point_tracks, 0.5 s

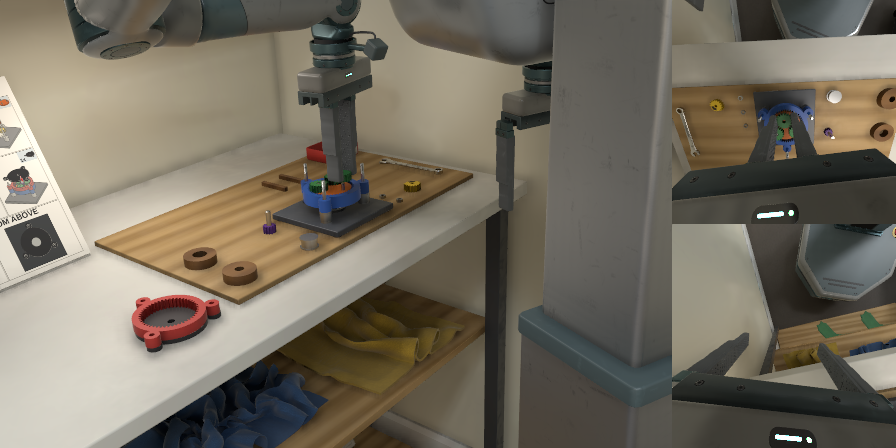R 325 -50 1230, 7 92 39, -89 23 -39, 128. L 9 -85 1216, 7 92 39, -58 36 -74, 25. Base. Camera 486, -7 -92 -39
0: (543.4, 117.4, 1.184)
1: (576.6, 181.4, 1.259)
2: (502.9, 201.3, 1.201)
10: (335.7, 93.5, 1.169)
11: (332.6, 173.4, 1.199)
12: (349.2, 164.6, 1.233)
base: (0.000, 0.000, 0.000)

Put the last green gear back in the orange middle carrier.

0: (543.3, 117.4, 1.183)
1: (576.5, 181.3, 1.259)
2: (502.8, 201.4, 1.201)
10: (337.2, 97.5, 1.171)
11: (335.3, 176.6, 1.204)
12: (349.4, 168.9, 1.233)
